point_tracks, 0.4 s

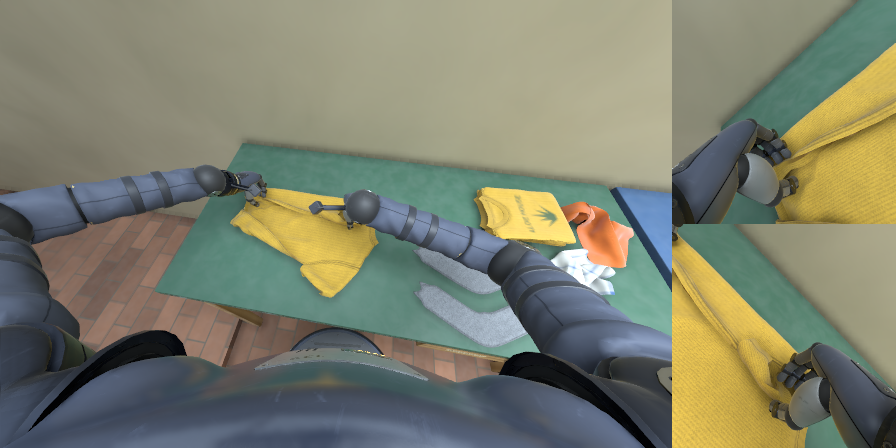R 42 -11 686, 0 57 82, 0 -82 57, 26, tips 15 27 125, 21 67 125, 4 67 126, -12 68 122, -27 69 109. L -252 -84 737, 1 51 86, -26 83 -49, 25, tips 15 -27 124, 21 -67 125, 4 -67 125, -12 -67 122, -28 -69 109. Base. Head 3 58. Camera 1409, 0 -53 -85
0: (350.9, 192.9, 0.587)
1: (348.8, 225.6, 0.673)
2: (348.4, 213.5, 0.699)
3: (0.015, 0.027, 0.125)
4: (0.021, 0.067, 0.125)
5: (0.004, 0.067, 0.126)
6: (-0.012, 0.068, 0.122)
7: (-0.027, 0.069, 0.109)
10: (245.4, 171.7, 0.634)
11: (255.4, 203.0, 0.726)
12: (261.3, 192.3, 0.748)
13: (0.015, -0.027, 0.124)
14: (0.021, -0.067, 0.125)
15: (0.004, -0.067, 0.125)
16: (-0.012, -0.067, 0.122)
17: (-0.028, -0.069, 0.109)
base: (0.000, 0.000, 0.000)
head: (0.052, 1.014)

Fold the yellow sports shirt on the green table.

0: (349.9, 197.8, 0.578)
1: (347.9, 230.3, 0.664)
2: (347.5, 217.9, 0.690)
5: (0.004, 0.068, 0.126)
10: (243.2, 175.9, 0.625)
11: (253.6, 207.1, 0.717)
12: (259.6, 196.2, 0.739)
13: (0.015, -0.026, 0.124)
17: (-0.028, -0.070, 0.109)
head: (0.049, 1.014)
